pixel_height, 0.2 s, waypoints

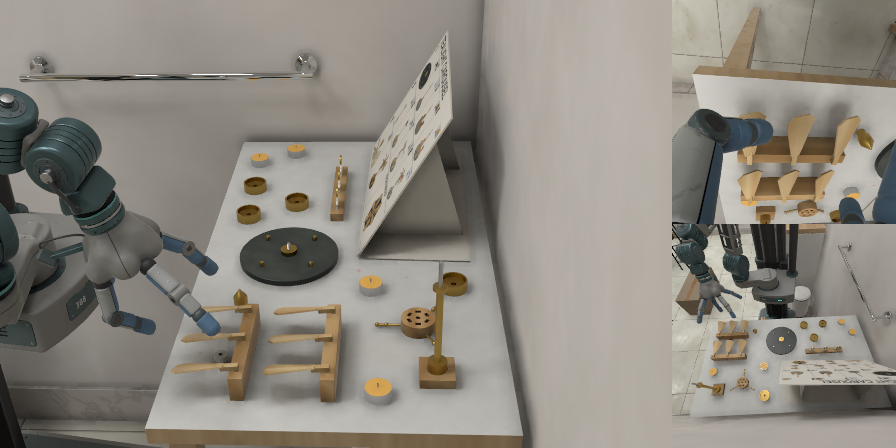R -261 689 931, 29 95 9, 63 -27 73, 101, tips 0 -26 158, 124 0 137, 0 93 158, -124 0 137. Base. Camera 803, -2 52 86, 100 3 0

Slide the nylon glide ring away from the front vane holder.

R159310103509508484501i502500499m500500500r498500499 B500500500
